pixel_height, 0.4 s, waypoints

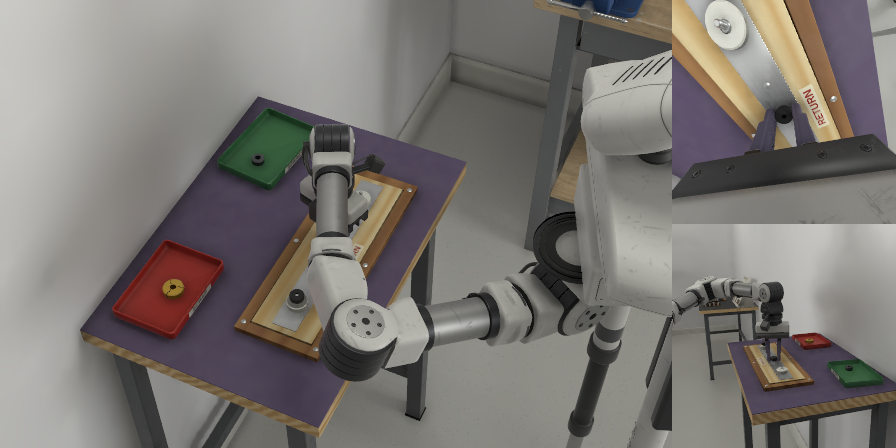R -42 1464 1241, -1 100 0, 74 1 -67, 23. Base. Camera 1496, -2 75 66, 100 3 0

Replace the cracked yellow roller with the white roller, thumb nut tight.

R335228049500500500488
